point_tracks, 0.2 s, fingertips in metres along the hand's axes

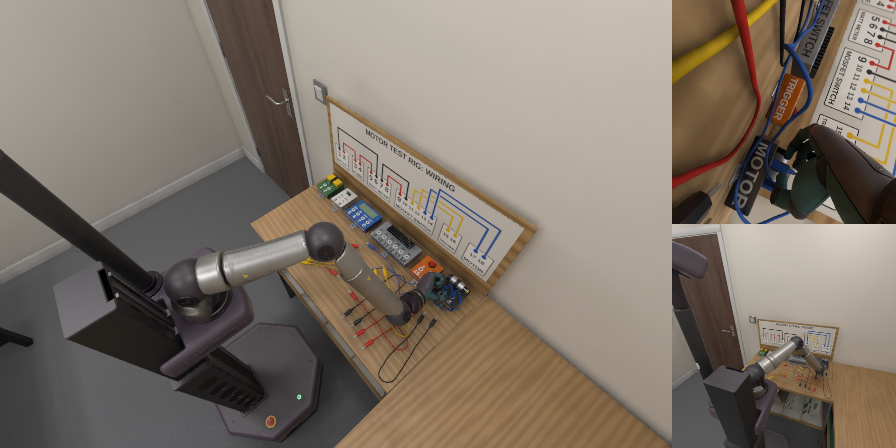R 378 219 1041, 96 16 23, -1 -79 61, 10, tips 18 29 106, 18 65 108, 6 43 74, -10 40 66, -22 39 59. Base. Camera 1862, -7 -60 -80
0: (414.3, 283.1, 1.013)
1: (447.0, 291.3, 1.031)
2: (444.9, 283.2, 1.050)
3 thumb: (0.018, 0.029, 0.106)
4 index: (0.018, 0.065, 0.108)
5 middle: (0.006, 0.043, 0.074)
6 ring: (-0.010, 0.040, 0.066)
7 little: (-0.022, 0.039, 0.059)
base: (0.000, 0.000, 0.000)

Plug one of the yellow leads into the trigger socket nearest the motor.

0: (406.0, 277.3, 0.998)
1: (436.1, 287.8, 1.030)
2: (434.3, 279.7, 1.048)
3 thumb: (0.017, 0.029, 0.107)
4 index: (0.017, 0.066, 0.108)
5 middle: (0.006, 0.044, 0.075)
6 ring: (-0.010, 0.041, 0.066)
7 little: (-0.021, 0.039, 0.059)
base: (0.000, 0.000, -0.001)
